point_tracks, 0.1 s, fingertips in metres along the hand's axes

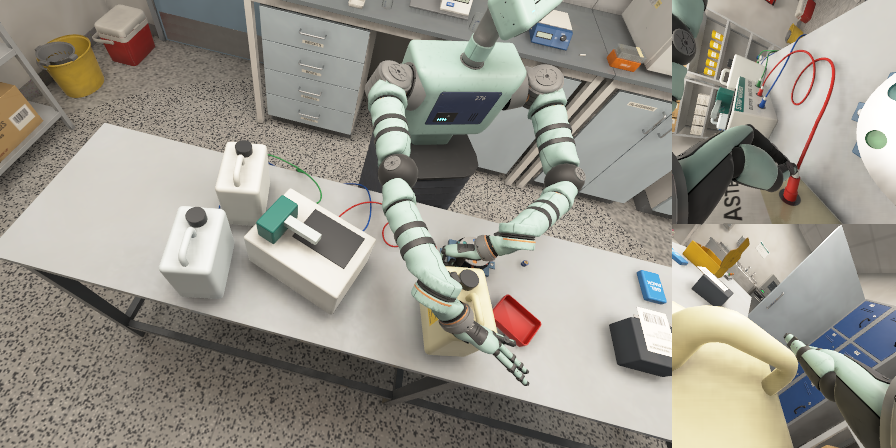R 296 272 699, 17 71 69, 76 35 -55, 28, tips 53 84 62, 22 121 81, 4 129 86. L 285 125 894, -24 78 58, 93 35 -9, 0, tips 17 -40 102, 14 -43 105, 5 -38 53. Base. Camera 853, 11 -52 -85
0: (486.2, 325.5, 0.617)
1: (466.7, 348.0, 0.712)
2: (489.8, 361.1, 0.686)
3 thumb: (0.053, 0.084, 0.062)
4 index: (0.022, 0.121, 0.081)
5 middle: (0.004, 0.129, 0.086)
10: (463.4, 235.9, 0.824)
11: (446.3, 271.6, 0.893)
12: (439.0, 268.8, 0.895)
13 thumb: (0.017, -0.040, 0.102)
14 index: (0.014, -0.043, 0.105)
15 middle: (0.005, -0.038, 0.053)
base: (0.000, 0.000, 0.000)

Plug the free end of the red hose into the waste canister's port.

0: (485.9, 325.7, 0.617)
1: (467.2, 349.2, 0.711)
2: (489.5, 361.8, 0.685)
3 thumb: (0.047, 0.087, 0.062)
4 index: (0.022, 0.122, 0.080)
5 middle: (0.004, 0.128, 0.085)
10: (461.6, 237.0, 0.831)
11: (444.9, 272.1, 0.900)
12: (437.7, 269.4, 0.902)
13 thumb: (0.017, -0.062, 0.090)
14 index: (0.020, -0.016, 0.088)
15 middle: (0.005, -0.037, 0.053)
